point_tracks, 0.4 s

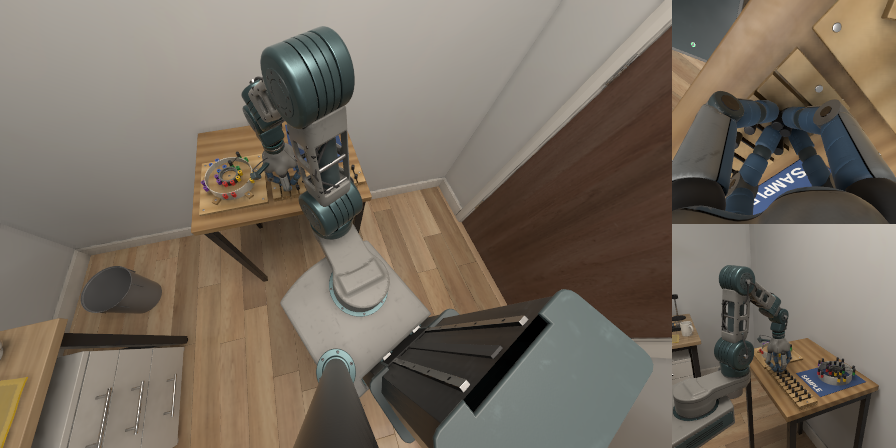R -167 -146 775, 4 45 89, -23 -86 45, 23, tips 0 -21 157, 11 0 157, 0 21 158, -17 0 157. Base. Camera 651, 0 -46 -89
0: (277.4, 156.1, 0.668)
1: (287.5, 185.8, 0.766)
2: (285.9, 176.2, 0.785)
3: (0.000, -0.021, 0.157)
4: (0.011, 0.000, 0.157)
5: (0.000, 0.021, 0.158)
6: (-0.017, 0.000, 0.157)
base: (0.000, 0.000, 0.000)

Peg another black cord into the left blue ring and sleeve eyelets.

0: (277.4, 156.1, 0.668)
1: (287.8, 187.7, 0.762)
2: (285.6, 174.4, 0.788)
3: (0.000, -0.029, 0.157)
4: (0.029, 0.000, 0.157)
5: (0.000, 0.029, 0.157)
6: (-0.029, 0.000, 0.157)
